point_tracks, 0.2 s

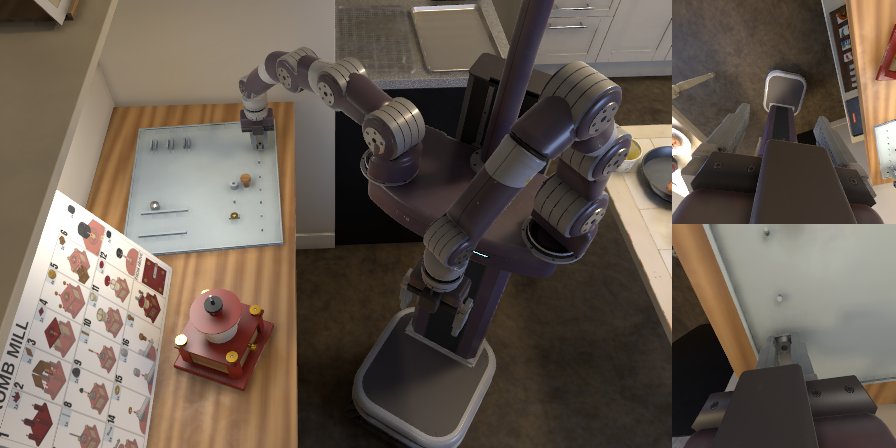R -232 -244 1808, -2 62 78, -99 8 -8, 21. L 176 165 1091, 0 62 78, -85 -42 33, 94. Base. Camera 1292, 0 -62 -78
0: (255.6, 113.1, 1.714)
1: (265.8, 142.8, 1.809)
2: (252.3, 143.7, 1.806)
10: (439.7, 276.5, 0.997)
11: (403.2, 298.2, 1.110)
12: (458.8, 327.3, 1.072)
base: (0.000, 0.000, 0.000)

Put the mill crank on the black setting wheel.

0: (255.2, 111.7, 1.709)
1: (262.1, 141.8, 1.803)
2: (255.5, 142.2, 1.802)
10: (439.7, 276.6, 0.997)
11: (403.2, 298.2, 1.110)
12: (458.8, 327.3, 1.072)
